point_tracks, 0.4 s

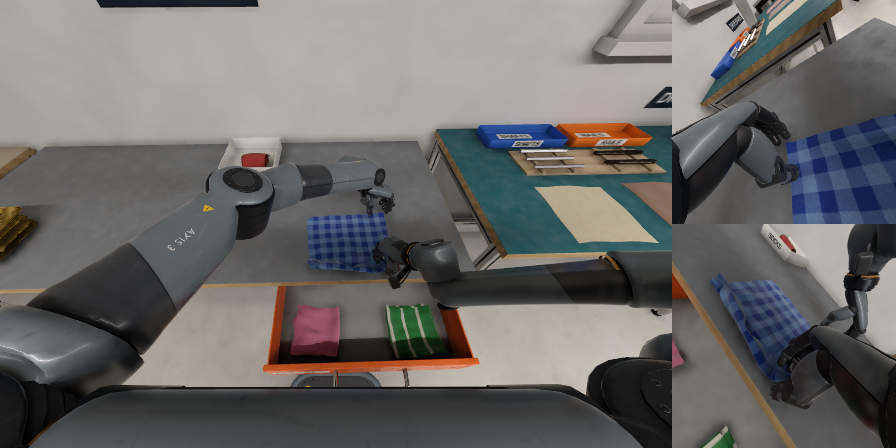R 142 121 654, 0 62 78, -42 -71 57, 28, tips 17 24 123, 26 69 124, 6 69 124, -15 69 121. L 148 -47 783, 0 62 78, -94 28 -22, 41, tips 17 -18 124, 26 -75 125, 6 -76 124, -15 -75 121. Base. Head 0 52. Camera 1418, 0 -62 -79
0: (391.8, 241.4, 0.560)
1: (388.2, 271.2, 0.640)
2: (379.3, 257.7, 0.667)
3: (0.017, 0.024, 0.123)
4: (0.026, 0.069, 0.124)
5: (0.006, 0.069, 0.124)
6: (-0.015, 0.069, 0.121)
10: (383.0, 183.7, 0.689)
11: (369.4, 212.0, 0.777)
12: (384.9, 207.4, 0.790)
13: (0.017, -0.018, 0.124)
14: (0.026, -0.075, 0.125)
15: (0.006, -0.076, 0.124)
16: (-0.015, -0.075, 0.121)
base: (0.000, 0.000, 0.000)
head: (-0.002, 0.908)

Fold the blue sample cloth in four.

0: (392.4, 242.1, 0.559)
1: (388.7, 271.9, 0.639)
2: (379.7, 258.2, 0.666)
4: (0.025, 0.069, 0.124)
6: (-0.014, 0.069, 0.121)
10: (383.6, 183.7, 0.689)
11: (370.1, 212.0, 0.777)
12: (385.5, 207.4, 0.790)
13: (0.017, -0.018, 0.123)
15: (0.006, -0.076, 0.125)
head: (0.000, 0.908)
